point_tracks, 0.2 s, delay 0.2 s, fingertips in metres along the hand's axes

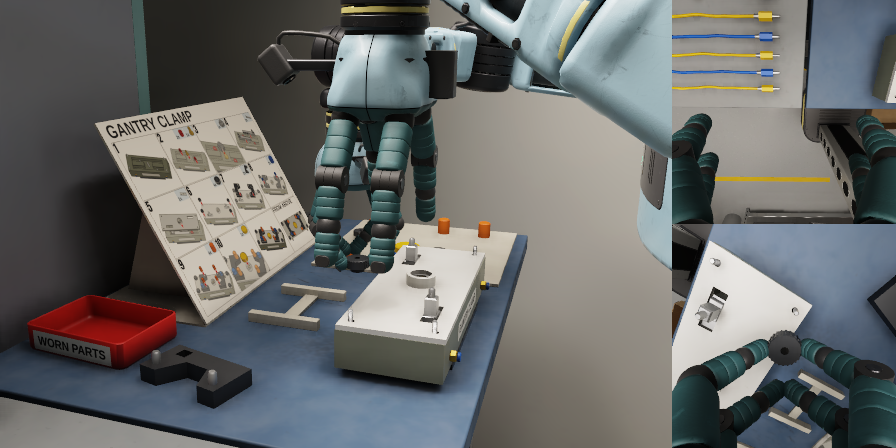R 21 33 798, 2 96 27, -98 7 -20, 21, tips 18 -18 130, 19 19 130, -19 6 126, -19 -6 126. L 33 0 501, 0 96 26, 33 -25 91, 112, tips 19 66 131, 19 -66 131, -19 -66 131, -19 66 131. Base. Camera 370, 0 -96 -26
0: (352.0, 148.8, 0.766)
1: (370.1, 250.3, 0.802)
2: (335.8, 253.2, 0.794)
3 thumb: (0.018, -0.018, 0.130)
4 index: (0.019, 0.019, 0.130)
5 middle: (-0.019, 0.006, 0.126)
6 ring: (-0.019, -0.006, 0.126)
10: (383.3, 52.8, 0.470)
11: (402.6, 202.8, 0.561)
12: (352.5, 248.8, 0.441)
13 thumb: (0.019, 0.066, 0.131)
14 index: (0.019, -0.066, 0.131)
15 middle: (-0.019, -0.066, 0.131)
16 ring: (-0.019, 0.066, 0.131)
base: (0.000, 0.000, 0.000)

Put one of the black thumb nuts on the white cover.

0: (345.0, 182.6, 0.755)
1: (355.2, 284.5, 0.791)
2: (333.9, 287.4, 0.782)
3 thumb: (0.018, -0.006, 0.126)
4 index: (0.019, -0.002, 0.122)
5 middle: (-0.019, 0.000, 0.123)
6 ring: (-0.019, 0.000, 0.122)
10: (383.6, 52.5, 0.470)
11: (402.6, 202.3, 0.562)
12: (352.7, 248.0, 0.442)
